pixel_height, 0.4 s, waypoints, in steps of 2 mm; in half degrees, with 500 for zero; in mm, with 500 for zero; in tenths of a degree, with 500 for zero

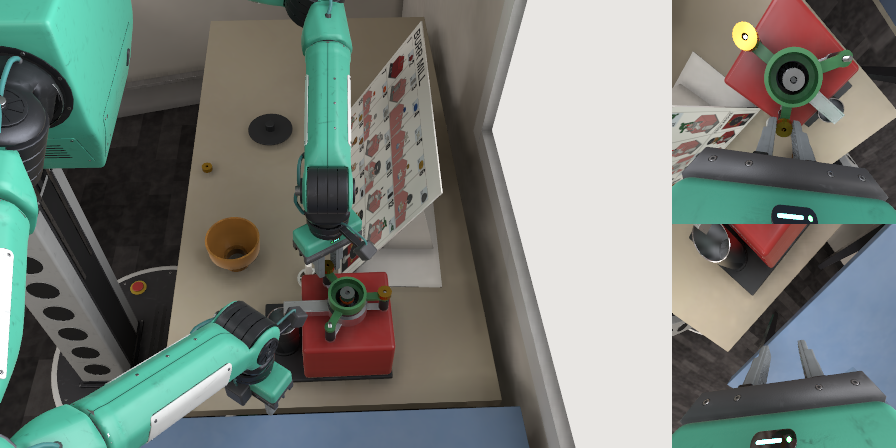R -118 965 392, 0 100 -1, 83 0 -55, 41. L -12 962 639, -1 100 0, -85 -1 -53, 22. Base. Camera 1887, 0 79 61, 100 0 0

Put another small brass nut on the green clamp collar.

R258397461 L326265462500489500514 B500500500
